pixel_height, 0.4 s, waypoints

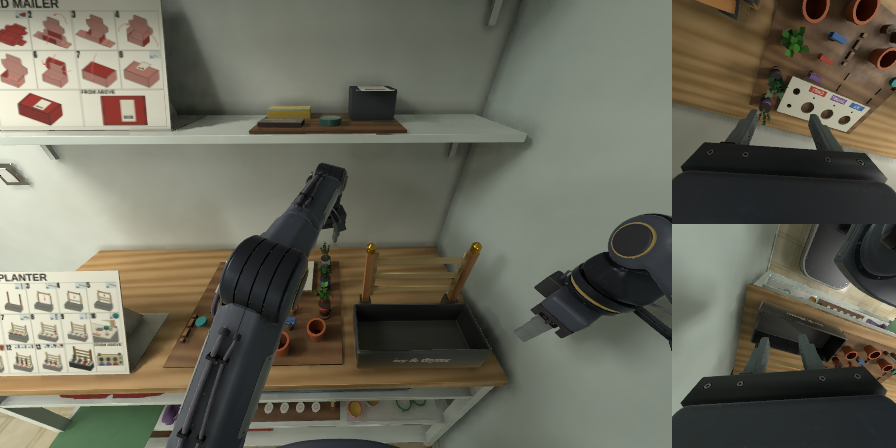R 354 388 218, -7 99 15, -90 0 -44, 41. L -44 448 535, -13 98 15, -94 -8 -32, 73. Base. Camera 720, 0 59 81, 100 0 0

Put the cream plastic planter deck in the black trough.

R531326332500500500500 L294250179483516495503
